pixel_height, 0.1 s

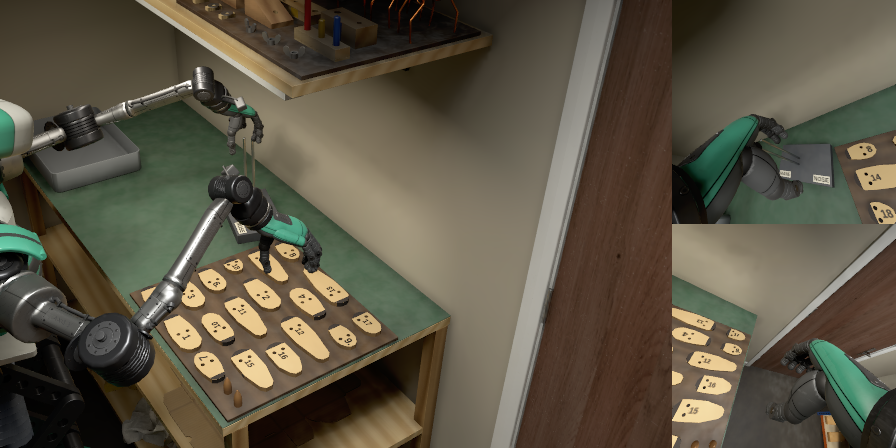R -65 901 1199, 1 100 0, 95 -1 31, 61, tips 15 9 124, 21 85 126, 4 85 125, -12 86 122, -28 88 109. L -202 934 1746, 2 100 1, -64 2 -77, 68, tips 15 -5 125, 24 -89 126, 6 -89 126, -10 -40 66, -21 -39 60. Base. Camera 1248, 2 56 83, 100 -3 0

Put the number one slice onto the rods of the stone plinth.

R286263348500500500501t500499500i500500500m500500500r500500500l500500500 L244142315500500500499t500500499m500500500r500500500l500500500 B501499487
